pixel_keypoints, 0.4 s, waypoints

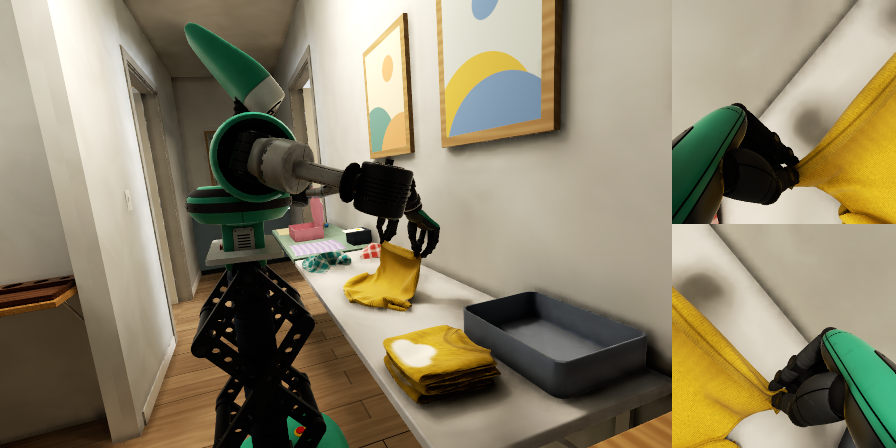R 247 86 983, -8 100 4, 85 5 52, 0, tips 13 40 124, 22 50 126, 3 52 125, -12 47 122, -28 49 109. L 180 59 1192, -12 98 15, -99 -11 -6, 0, tips 15 -37 125, 22 -50 126, 2 -47 124, -12 -47 122, -28 -49 109. Base. Camera 408, -9 -98 -16

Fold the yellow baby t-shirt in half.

R592495512587553513592553513t508539478i497477489m502489494r500500500l500501500 L560485511553532510559533510t505461479i497523488m503509494r500499500 B500500500
